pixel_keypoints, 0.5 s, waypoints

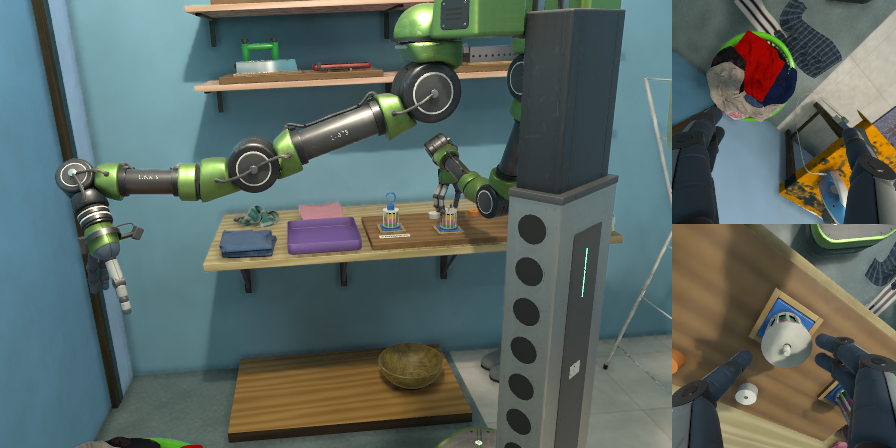R 404 -64 1981, 3 95 30, -74 22 -63, 68, tips 0 -43 145, 12 42 147, -12 42 146. L -451 144 1108, 4 95 30, 66 20 -73, 126, tips 0 75 145, 12 -74 147, -12 -74 147. Base. Camera 676, -4 -95 -30

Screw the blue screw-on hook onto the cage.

R613407530619453522605457538t500513500i500487500m500487500 L267521500290622500264589500 B500500500
